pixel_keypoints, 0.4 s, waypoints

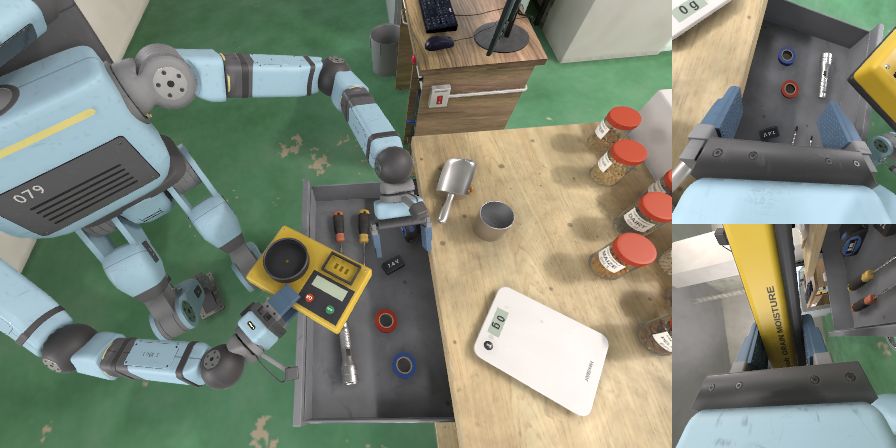R -88 149 652, 70 -65 30, 8 49 87, 42. L 142 48 699, 14 97 21, -99 14 2, 94. Camera 1650, -10 -47 -88

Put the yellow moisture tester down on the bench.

R409678500452604503458614490 L552425369517516387578524365
